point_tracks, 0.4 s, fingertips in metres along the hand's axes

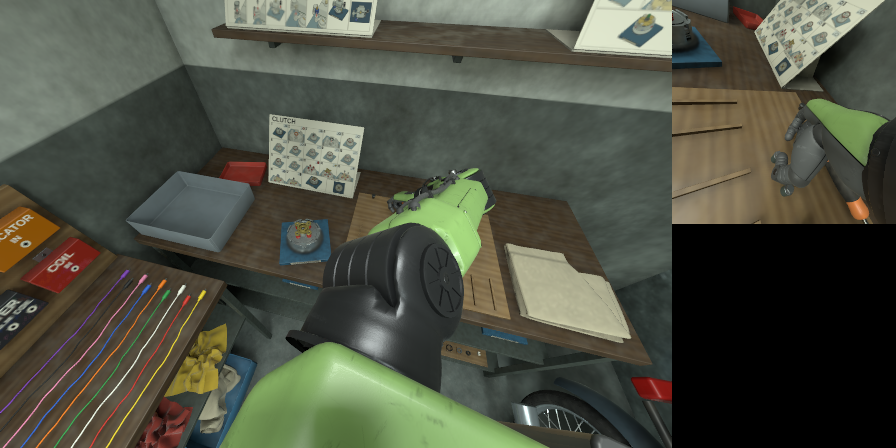R 244 -35 913, -12 70 71, -58 -63 52, 12, tips 18 28 107, 18 66 107, 6 44 74, -10 40 66. Base. Head -66 52. Camera 742, 0 -61 -79
0: (404.8, 191.0, 0.828)
1: (397.7, 216.8, 0.904)
2: (392.0, 212.1, 0.921)
3 thumb: (0.018, 0.028, 0.107)
4 index: (0.018, 0.066, 0.107)
5 middle: (0.006, 0.044, 0.074)
6 ring: (-0.010, 0.040, 0.066)
base: (0.000, 0.000, 0.000)
head: (-1.153, 0.909)

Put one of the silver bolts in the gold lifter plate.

0: (405.3, 191.6, 0.829)
1: (398.0, 217.3, 0.906)
2: (392.5, 212.6, 0.922)
3 thumb: (0.018, 0.028, 0.106)
4 index: (0.017, 0.066, 0.107)
